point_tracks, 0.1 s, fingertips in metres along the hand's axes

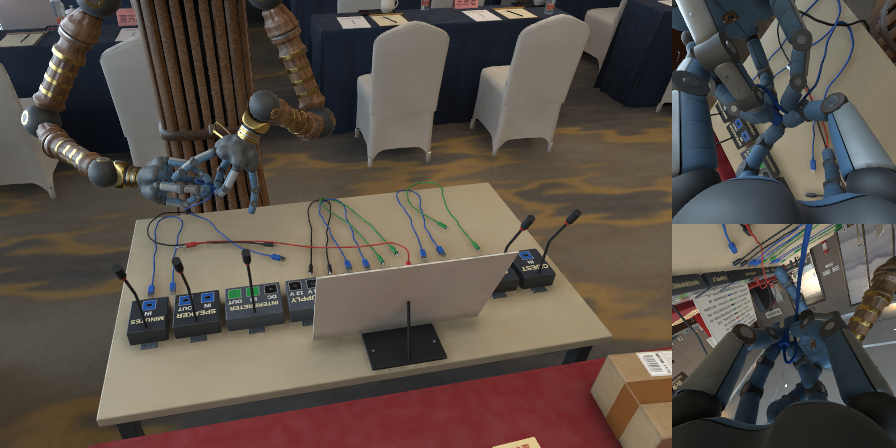R -363 -103 1421, 99 14 1, 14 -95 -28, 14, tips 0 -15 179, 26 0 179, 0 18 180, -19 0 180. L -336 -85 1435, -52 81 26, -28 -45 85, 5, tips 0 11 160, 116 0 177, 0 -13 160, -115 0 177. Base. Camera 965, 0 -80 -60
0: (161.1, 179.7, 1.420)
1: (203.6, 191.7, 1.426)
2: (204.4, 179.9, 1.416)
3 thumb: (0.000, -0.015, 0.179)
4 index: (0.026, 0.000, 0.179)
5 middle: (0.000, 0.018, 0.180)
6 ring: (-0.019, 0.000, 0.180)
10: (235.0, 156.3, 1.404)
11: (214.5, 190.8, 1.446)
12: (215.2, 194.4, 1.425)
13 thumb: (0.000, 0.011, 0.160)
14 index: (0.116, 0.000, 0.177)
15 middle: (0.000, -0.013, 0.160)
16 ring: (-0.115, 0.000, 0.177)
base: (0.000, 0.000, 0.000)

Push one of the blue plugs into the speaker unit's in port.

0: (161.7, 179.8, 1.420)
1: (204.2, 190.9, 1.425)
2: (204.9, 180.7, 1.416)
3 thumb: (0.000, -0.010, 0.179)
4 index: (0.025, 0.000, 0.179)
5 middle: (0.000, 0.018, 0.179)
6 ring: (-0.019, 0.000, 0.179)
10: (234.3, 156.2, 1.404)
11: (213.8, 191.0, 1.444)
12: (214.4, 193.9, 1.427)
13 thumb: (0.000, -0.002, 0.149)
14 index: (0.115, 0.000, 0.177)
15 middle: (0.000, 0.011, 0.140)
